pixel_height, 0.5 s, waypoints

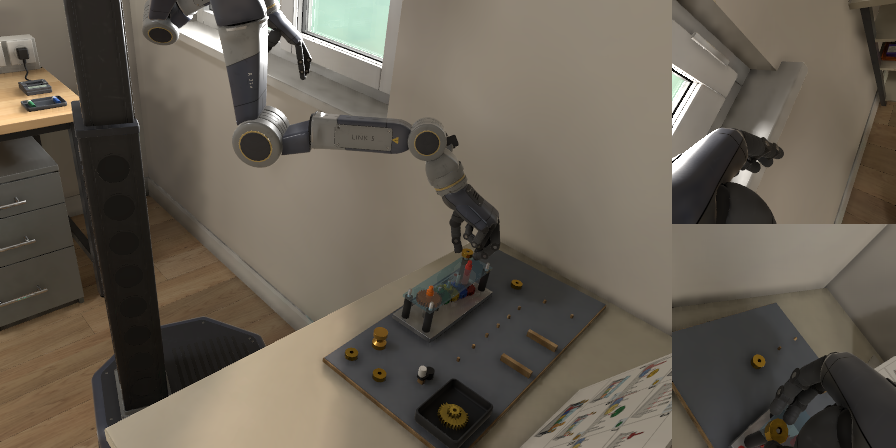R 302 580 881, 0 100 0, 93 0 -37, 21, tips 14 28 124, 24 63 125, 6 63 124, -9 40 58, -22 40 53. L -107 419 1399, -17 98 -1, -98 -17 -7, 96, tips 15 12 123, 21 -106 124, 4 -106 125, -13 -107 122, -28 -104 102. Base. Camera 671, 4 53 85, 100 -8 0

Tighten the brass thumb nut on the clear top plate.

R469248091500387500501t500500500i500501500m500500500r499500499l500499500 L280068253 B500500500
